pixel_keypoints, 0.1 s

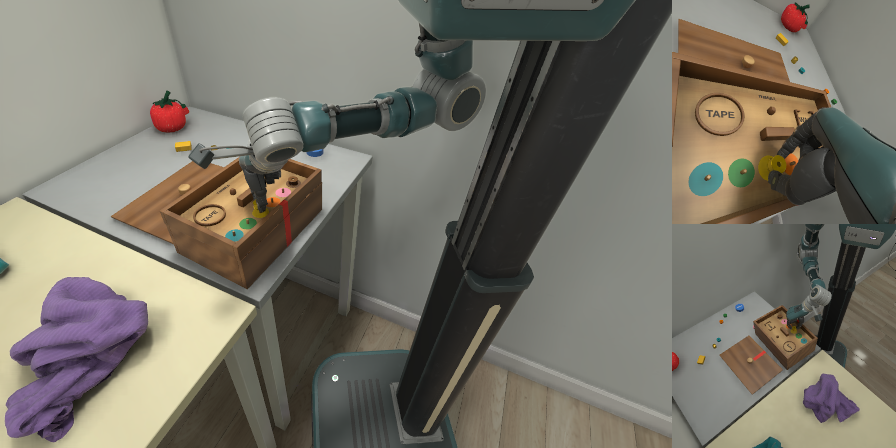R -150 -46 691, -2 74 68, -42 -62 66, 8, tips 15 30 124, 15 61 126, 6 45 63, -10 42 56, -22 42 51. Base. Camera 550, 3 -74 -67

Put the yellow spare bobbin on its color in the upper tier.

R414382501425468504422459497t501511497i502490497m500500500r500500500l501500500
